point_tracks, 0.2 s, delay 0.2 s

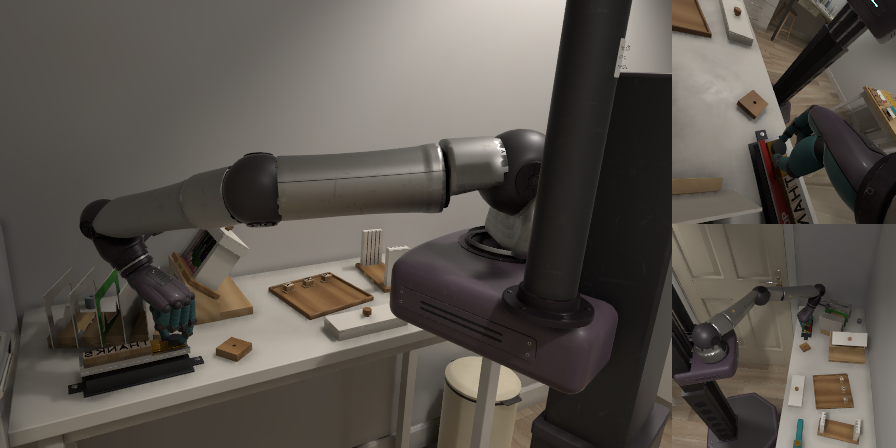R -292 201 912, -4 95 30, 96 11 -24, 11, tips 14 28 124, 15 63 125, 6 45 62, -11 43 56, -22 42 51. Base. Camera 533, 4 -96 -29
0: (170.0, 272.9, 0.877)
1: (166.4, 332.7, 0.916)
2: (181.4, 335.5, 0.908)
3: (0.014, 0.028, 0.124)
4: (0.015, 0.063, 0.125)
5: (0.006, 0.045, 0.062)
6: (-0.011, 0.043, 0.056)
7: (-0.022, 0.042, 0.051)
base: (0.000, 0.000, 0.000)

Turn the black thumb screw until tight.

0: (169.6, 273.2, 0.876)
1: (164.0, 332.9, 0.915)
2: (183.1, 336.3, 0.906)
3: (0.014, 0.023, 0.124)
4: (0.015, 0.068, 0.125)
5: (0.006, 0.045, 0.063)
7: (-0.021, 0.041, 0.051)
